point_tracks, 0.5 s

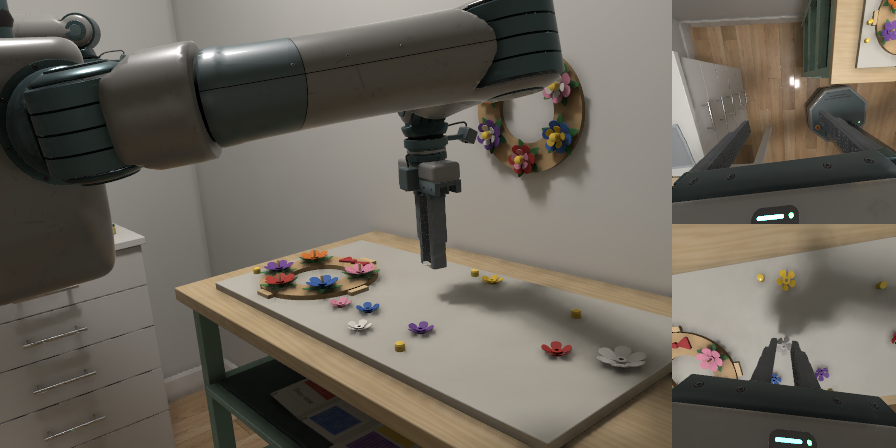R 162 57 1043, 10 97 23, 33 19 -92, 26. L -508 -149 1360, 9 97 23, 67 11 -73, 128. Base. Camera 401, -9 -97 -23
0: (427.8, 186.7, 1.015)
1: (426.0, 254.2, 1.064)
2: (439.0, 260.7, 1.022)
10: (91.1, 98.4, 1.332)
11: (115.2, 155.6, 1.306)
12: (88.2, 153.4, 1.414)
base: (0.000, 0.000, 0.000)

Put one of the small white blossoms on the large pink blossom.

0: (364.2, 183.0, 1.117)
1: (365.2, 244.7, 1.166)
2: (374.6, 250.3, 1.125)
10: (91.1, 98.4, 1.333)
11: (115.2, 155.6, 1.306)
12: (88.2, 153.4, 1.415)
